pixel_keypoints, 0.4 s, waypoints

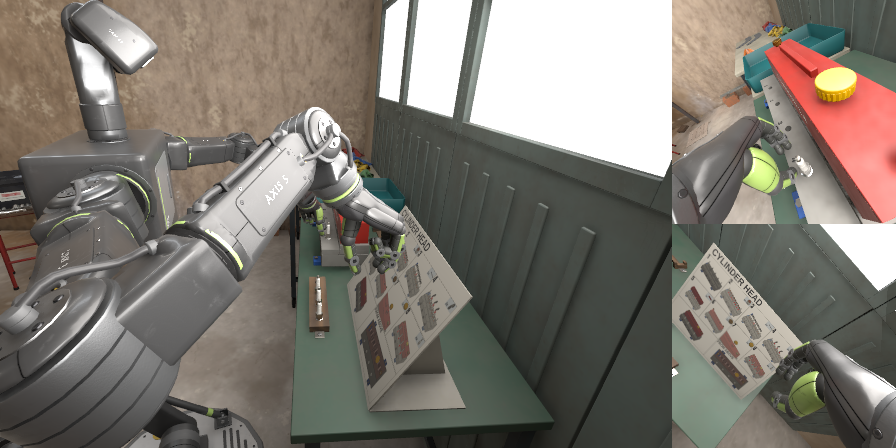R 51 64 524, -4 92 40, 94 -10 33, 25, tips 15 27 124, 24 67 126, 6 67 125, -10 40 66, -21 39 60. L -50 21 1145, 23 88 41, 8 40 -91, 27, tips 15 -27 124, 24 -70 125, 7 -69 126, -10 -40 66, -21 -39 60. Base. Camera 1403, 3 -91 -40

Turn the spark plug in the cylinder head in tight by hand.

R539451495517564494546557497t500500500i500500500m500501500r500500500l500500500 L482461493491515489489504498t500503501i500499500m500499500r500500499l501500500 B500500500
